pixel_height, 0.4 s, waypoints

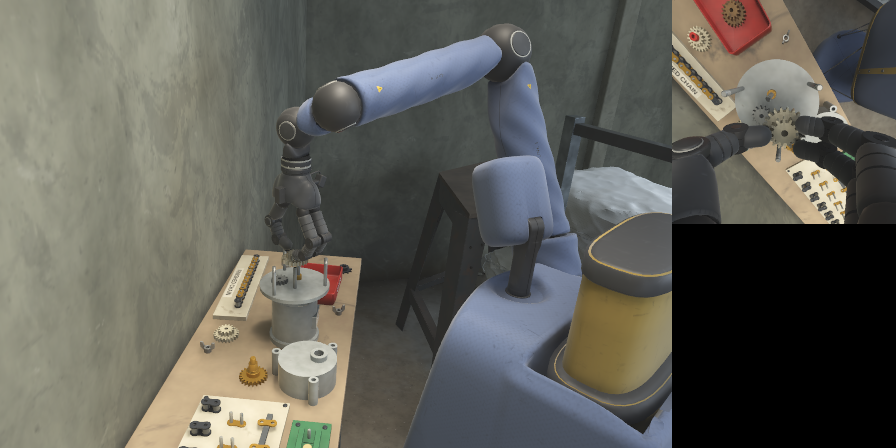R -68 478 1003, 0 100 1, 73 1 -68, 25, tips 0 -26 159, 15 22 160, -15 21 160. Base. Camera 695, 1 38 93, 100 -4 0

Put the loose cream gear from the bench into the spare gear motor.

R294255210500499500485t500505498i500495498m500497499 B500500500
